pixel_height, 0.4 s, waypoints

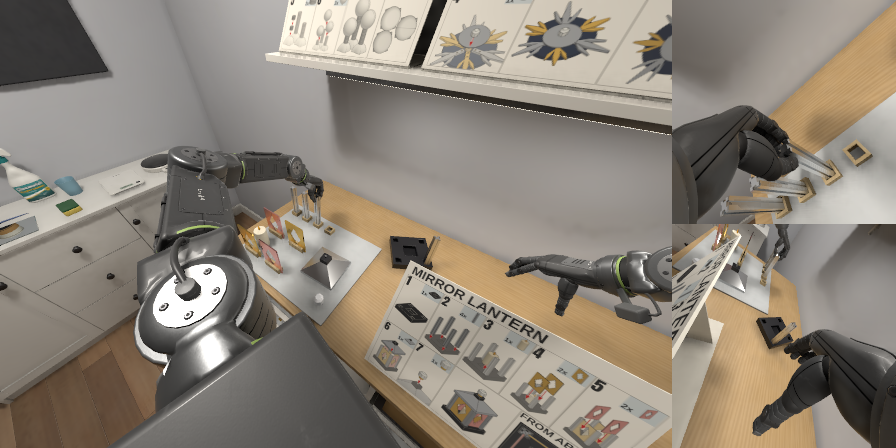R 413 424 242, 0 100 0, -45 0 89, 81, tips 13 -10 103, 18 89 104, 3 90 105, -11 90 102, -24 88 86. L -77 518 679, 0 100 0, -61 0 -80, 9, tips 13 -29 104, 18 -54 106, 3 -49 105, -11 -46 102, -23 -48 92. Base. Head 52 44. Camera 665, 0 69 72, 100 0 0

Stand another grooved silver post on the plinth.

R533290241500501500500t500500500 L325193176500500500491t501489496i500510497m500502500r500500501l500500500 B500500500
